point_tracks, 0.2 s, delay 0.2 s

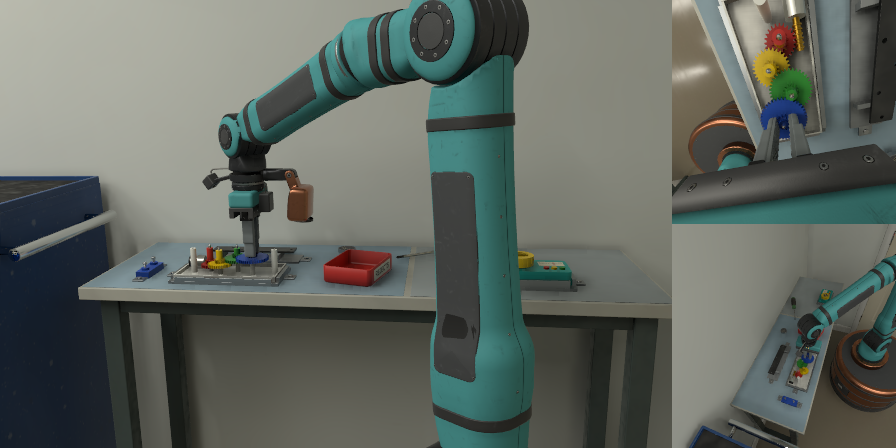R -166 50 1243, 3 98 22, 16 -22 96, 15. Camera 379, -2 -98 -22
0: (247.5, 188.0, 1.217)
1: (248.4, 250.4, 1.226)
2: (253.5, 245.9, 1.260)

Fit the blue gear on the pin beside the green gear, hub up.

0: (247.5, 188.0, 1.217)
1: (247.1, 251.6, 1.217)
2: (254.7, 244.8, 1.267)
